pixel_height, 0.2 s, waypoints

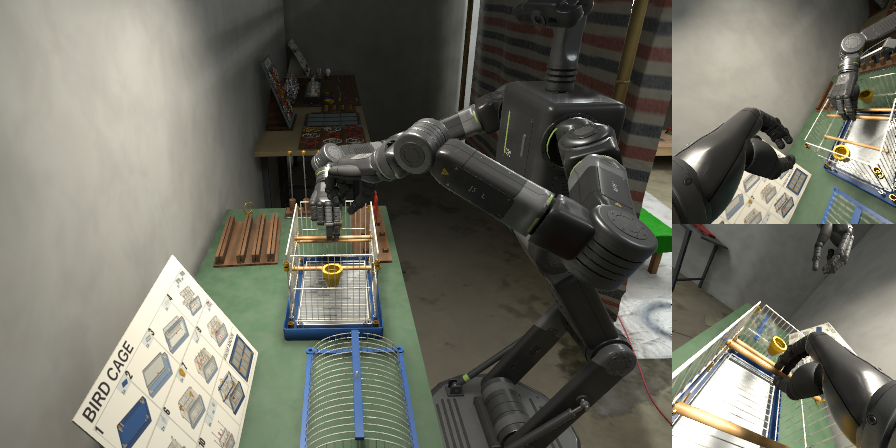R -21 561 1072, -2 92 -39, -1 -39 -92, 6, tips 16 36 125, 24 56 125, 7 57 126, -10 43 56, -22 42 51. L 10 376 848, -27 94 22, 73 34 -60, 15, tips 15 -32 124, 24 -62 125, 6 -62 125, -10 -40 66, -21 -40 59. Base. Camera 752, -1 44 90, 100 2 0

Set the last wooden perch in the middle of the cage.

R332235191500500500508t500495500i500505500m500504500r500500500l500500500 L345203377500501500500t500500500i500500500m500500500r500500500l500500500 B500500500
